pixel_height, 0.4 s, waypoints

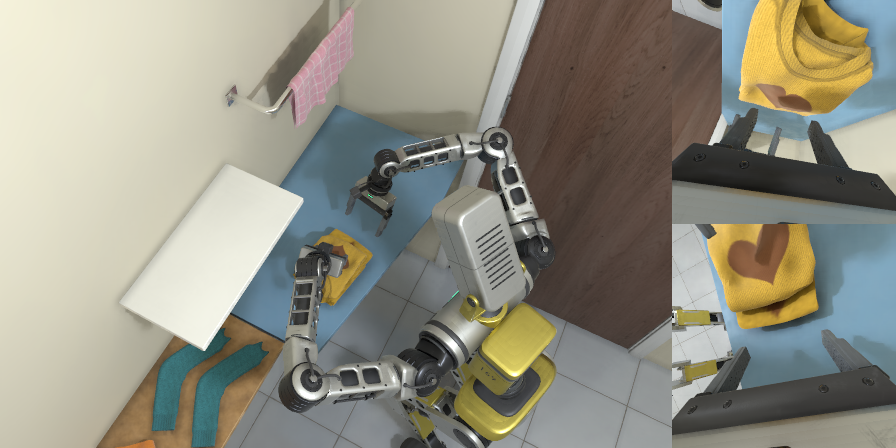R 78 1471 869, -26 91 -31, -76 0 65, 100. L -17 1434 745, 22 76 60, -94 0 35, 70. Base. Camera 1554, 0 86 50, 100 0 0

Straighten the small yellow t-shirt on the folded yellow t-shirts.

R362223071500500500494 L332250116503508498500 B500500500
